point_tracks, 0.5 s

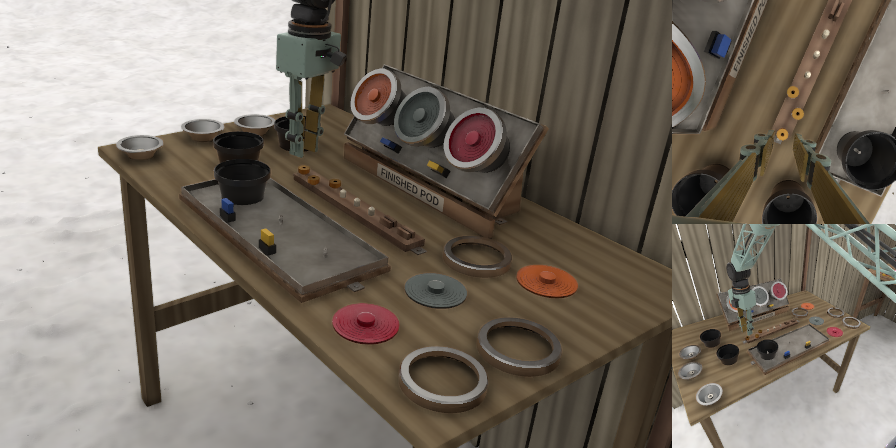R -70 -180 1615, -6 89 44, -61 32 -72, 38. Base. Camera 679, 5 -89 -46
0: (305.8, 89.0, 1.562)
1: (311.6, 138.7, 1.636)
2: (294.8, 144.8, 1.594)
base: (0.000, 0.000, 0.000)

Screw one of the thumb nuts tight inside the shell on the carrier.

0: (305.3, 96.7, 1.569)
1: (311.9, 145.3, 1.645)
2: (295.4, 152.1, 1.604)
